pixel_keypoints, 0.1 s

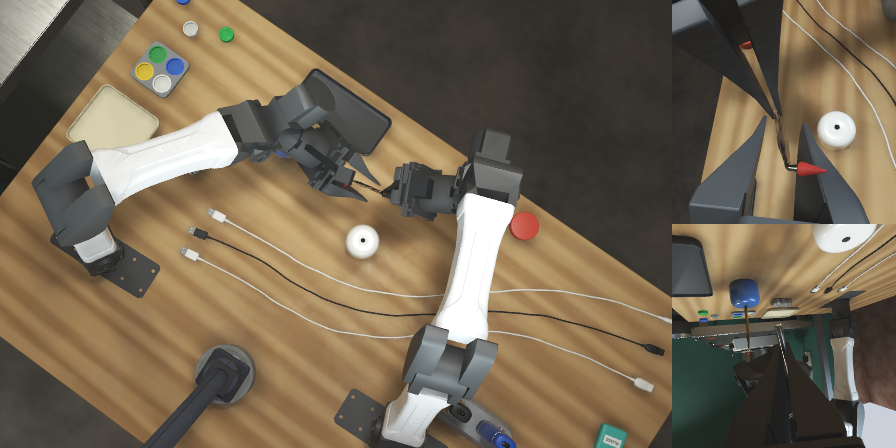R 87 -48 1149, -82 -10 56, -17 98 -8, 5. L 50 -55 1123, 70 38 60, -60 76 23, 30. Camera 1281, 1 -12 -99

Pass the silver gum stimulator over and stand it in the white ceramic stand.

R620463500554445500551464500 L477396499522464498541426498
